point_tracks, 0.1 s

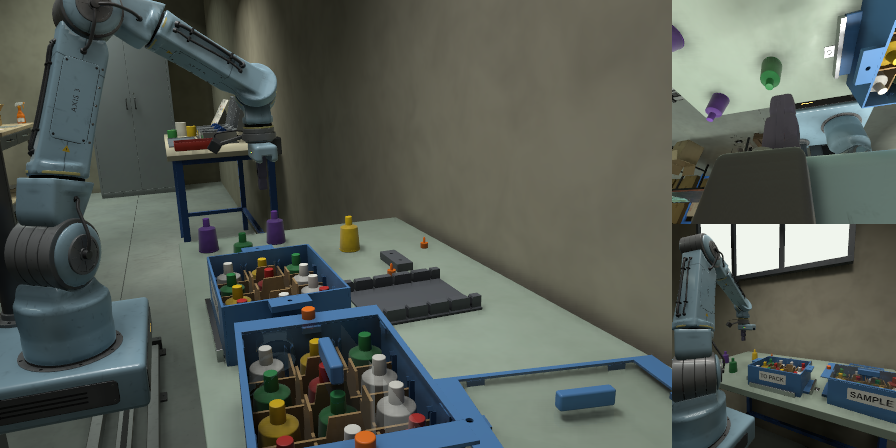R -154 -85 1186, 5 97 25, 30 22 -93, 0. Base. Camera 401, -4 -97 -25
0: (257.2, 124.7, 1.157)
1: (261.0, 181.7, 1.195)
2: (262.7, 183.2, 1.177)
base: (0.000, 0.000, 0.000)

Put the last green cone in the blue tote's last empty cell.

0: (256.8, 125.1, 1.157)
1: (260.6, 182.2, 1.196)
2: (262.3, 183.7, 1.177)
